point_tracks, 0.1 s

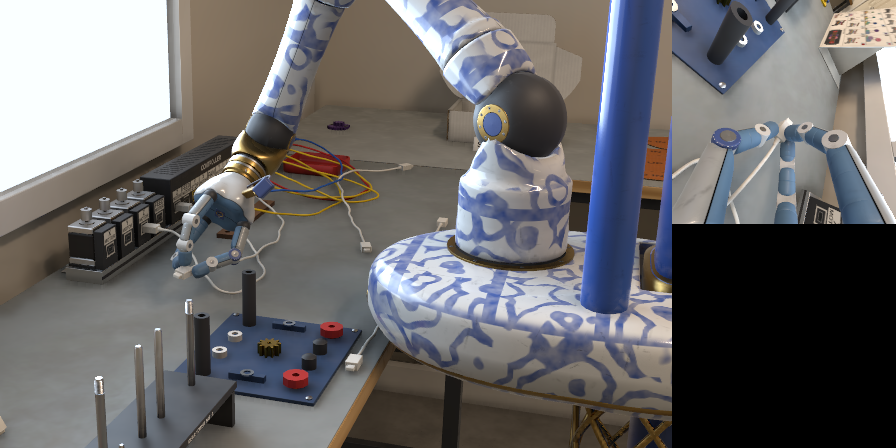R -201 53 1349, -41 75 -52, -89 -46 3, 10, tips 0 -16 146, 8 5 143, -10 11 146. Base. Camera 527, 2 -95 -31
0: (228.8, 196.9, 1.410)
1: (197.7, 267.0, 1.348)
2: (178.3, 256.9, 1.349)
3: (0.000, -0.016, 0.146)
4: (0.008, 0.005, 0.143)
5: (-0.010, 0.011, 0.146)
base: (0.000, 0.000, 0.000)

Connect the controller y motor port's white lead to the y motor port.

0: (235.1, 192.5, 1.415)
1: (191.1, 257.3, 1.358)
2: (179.2, 249.8, 1.362)
3: (0.000, -0.010, 0.144)
5: (-0.006, 0.005, 0.143)
